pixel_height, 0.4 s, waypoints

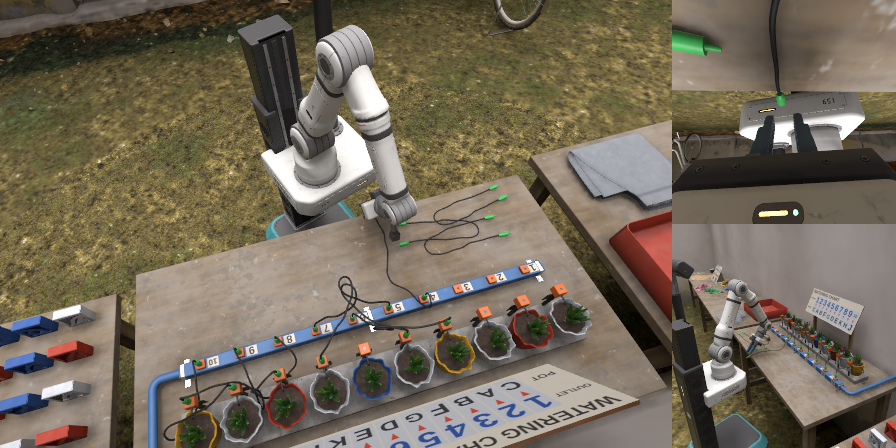R 61 925 639, -28 75 60, -91 0 -42, 24. Base. Camera 969, -4 85 52, 100 5 0

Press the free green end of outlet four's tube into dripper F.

R368202044501500500500 B501500500
